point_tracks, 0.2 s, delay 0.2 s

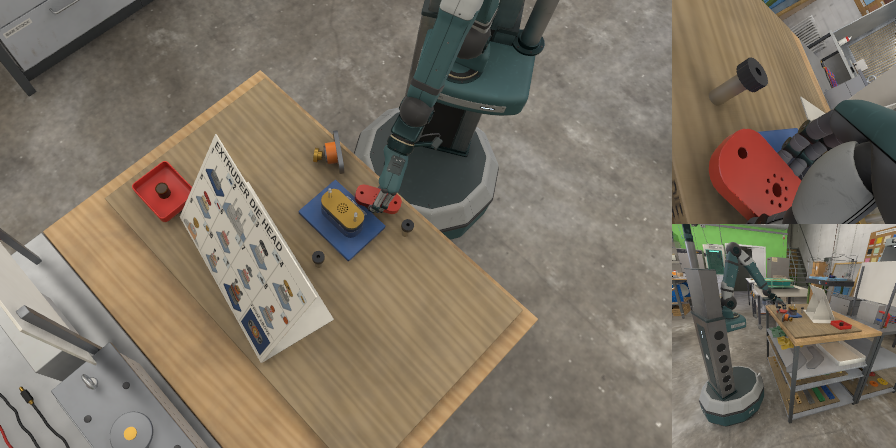R 107 -65 1423, -31 47 82, -23 81 -55, 50, tips 15 14 125, 21 79 126, 4 79 125. Base. Camera 2137, 1 -39 -92
0: (397.8, 170.1, 1.324)
1: (380.9, 185.8, 1.442)
2: (375.5, 207.9, 1.404)
3: (0.015, 0.014, 0.125)
4: (0.021, 0.079, 0.126)
5: (0.004, 0.079, 0.125)
base: (0.000, 0.000, 0.000)

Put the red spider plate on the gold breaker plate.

0: (406.1, 158.0, 1.260)
1: (394.1, 178.0, 1.377)
2: (387.9, 195.8, 1.349)
3: (0.017, 0.049, 0.116)
4: (0.020, 0.056, 0.121)
5: (0.004, 0.066, 0.122)
